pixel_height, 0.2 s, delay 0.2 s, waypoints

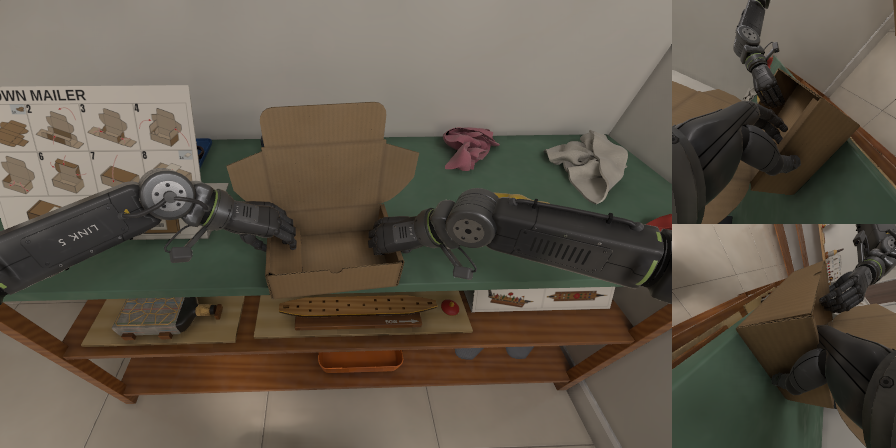R 100 470 393, -5 86 50, -100 -2 -7, 4, tips 11 29 104, 17 45 103, 4 46 105, -10 48 101, -23 48 91. L -111 427 365, 18 95 24, -98 19 -3, 32, tips 13 -20 105, 17 -71 105, 4 -57 105, -10 -59 102, -23 -60 91. Base. Head -2 45. Camera 489, 0 71 70, 100 0 0

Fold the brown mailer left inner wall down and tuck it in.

R384250015500499502496t505528486i499492496m500493497r500500500l500500500 L276247053508498507485t500494499i500500500m500501501r500500500l500500500 B500500500 E500500
